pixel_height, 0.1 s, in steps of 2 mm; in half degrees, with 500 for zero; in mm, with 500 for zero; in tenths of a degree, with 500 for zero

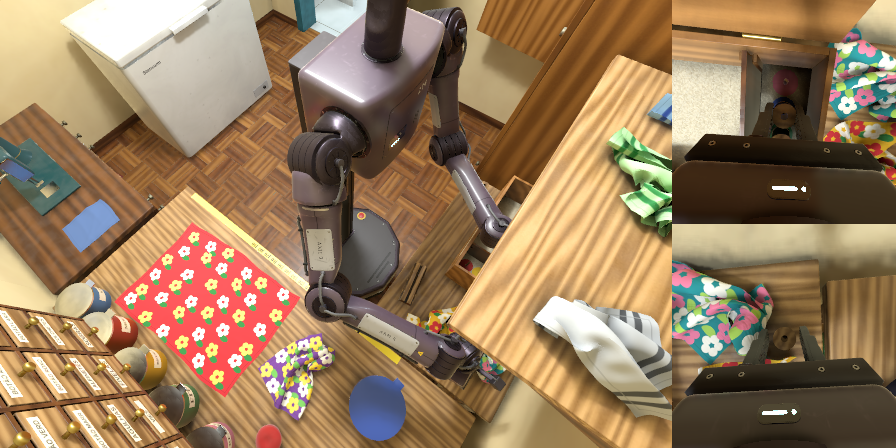R 335 996 -16, 33 91 -26, -62 0 -79, 44. L 487 947 213, 27 94 -21, -62 0 -79, 29. Base. Camera 1879, -3 91 41, 100 4 0

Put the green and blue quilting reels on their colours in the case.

R466372439 L510288464500500500496
